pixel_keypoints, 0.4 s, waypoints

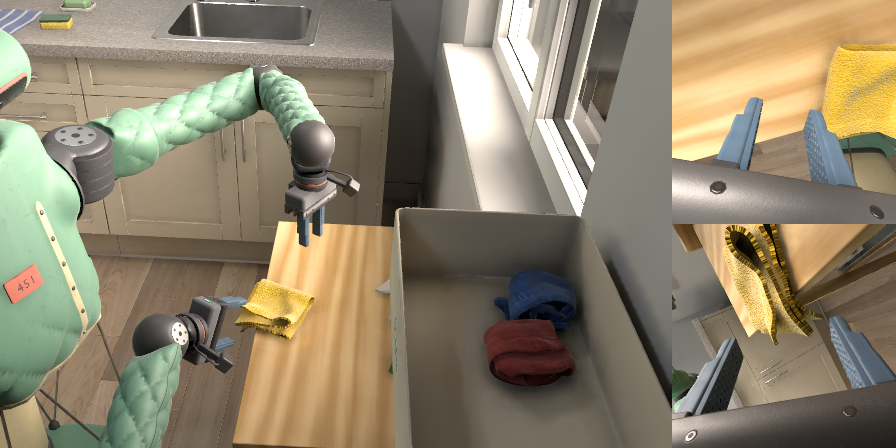R -194 184 1302, 42 -1 91, -30 94 16, 72. L -51 22 1407, -3 83 56, -57 45 -69, 36. Camera 933, 3 -83 -56

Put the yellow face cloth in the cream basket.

R357663505402607503391679506 L480427507471511507488493506
